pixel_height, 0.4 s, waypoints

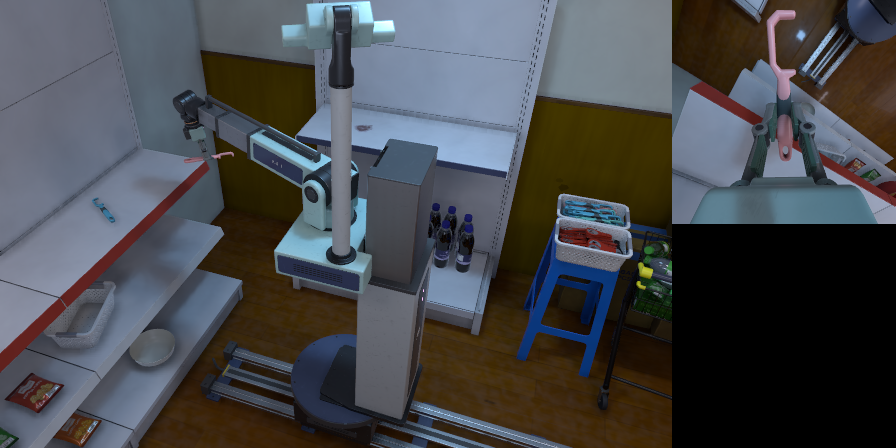R -508 1095 1888, 16 99 5, 31 0 -95, 18. Base. Camera 1621, 0 60 80, 100 1 0

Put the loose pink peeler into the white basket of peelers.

R207153528501502499482
